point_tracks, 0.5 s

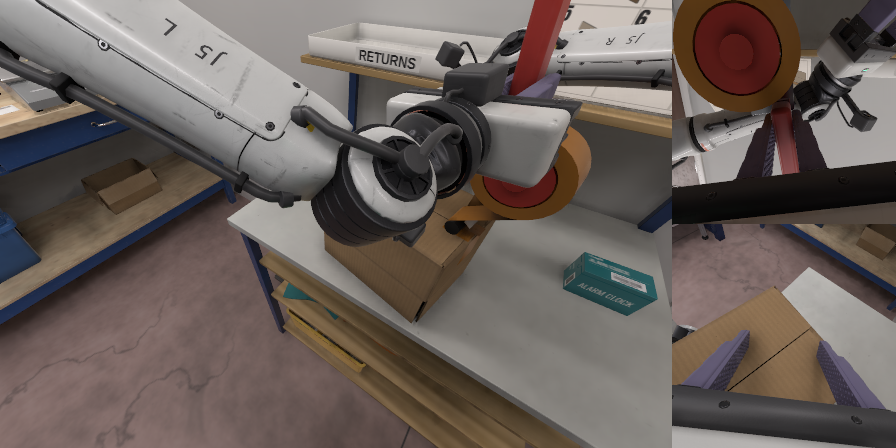R 83 -101 499, -68 49 55, 4 -72 70, 90. L 210 -148 280, 73 -50 47, -67 -41 62, 22. Base. Head 3 46. Camera 1296, 0 -70 -71
0: (432.3, 128.3, 0.434)
1: (379.8, 188.8, 0.461)
2: (375.6, 155.9, 0.538)
10: (475.4, 121.0, 0.224)
11: (507.1, 85.4, 0.293)
12: (550.9, 88.4, 0.267)
base: (0.000, 0.000, 0.000)
head: (0.051, 0.798)

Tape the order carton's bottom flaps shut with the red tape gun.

0: (434.6, 118.0, 0.421)
1: (381.0, 179.7, 0.453)
2: (377.0, 150.1, 0.523)
10: (472.0, 126.0, 0.229)
11: (513.4, 92.0, 0.292)
12: (534.1, 93.7, 0.280)
